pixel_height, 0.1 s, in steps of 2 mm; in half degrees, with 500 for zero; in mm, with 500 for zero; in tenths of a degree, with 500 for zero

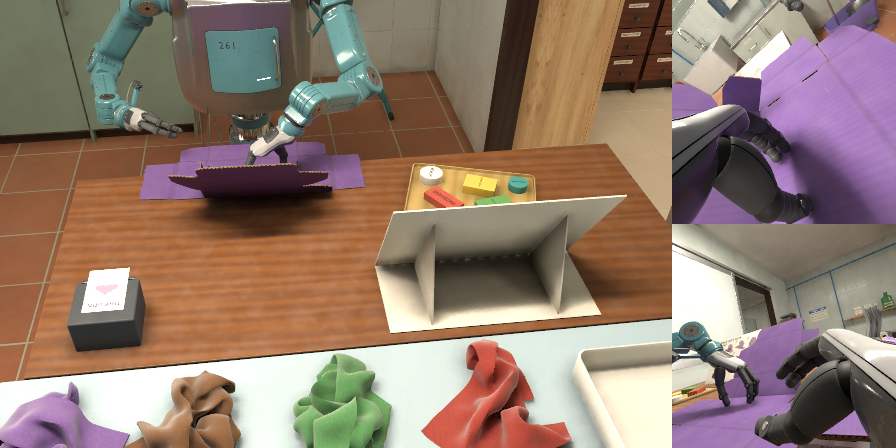R -410 955 1541, 94 33 -13, 5 -49 -87, 48, tips 15 15 125, 21 78 125, 4 78 125. L -168 1009 1418, 0 100 0, 94 0 35, 52, tips 15 -15 124, 21 -82 125, 4 -81 125. Base. Camera 1866, 0 63 77, 100 0 0

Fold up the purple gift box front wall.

R194129447487503496499t500500500i500500500m500500500 L268179422500500500501t500501500i500502500m500500500 B500500500
